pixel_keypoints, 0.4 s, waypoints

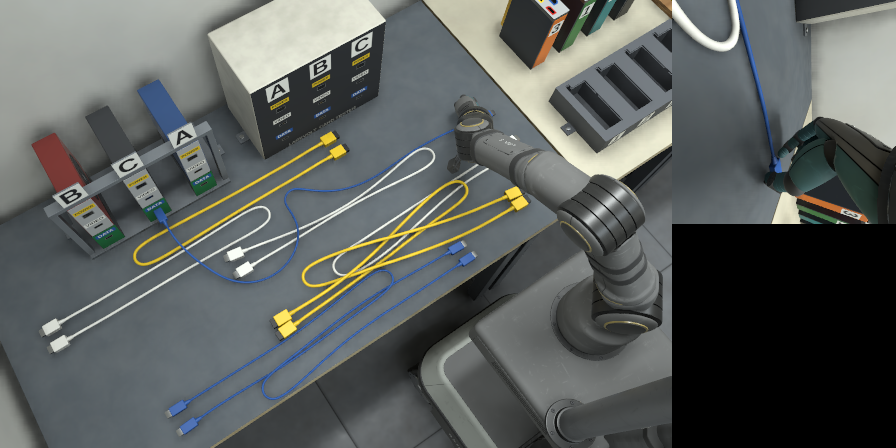R 296 -220 1298, 58 4 81, -43 -83 35, 14, tips 12 21 104, 13 58 105, 6 37 62. Base. Camera 1127, 0 -38 -92

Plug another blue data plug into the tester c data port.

R617323501645347502639332500t500505500i500494500m500499499 B500499500
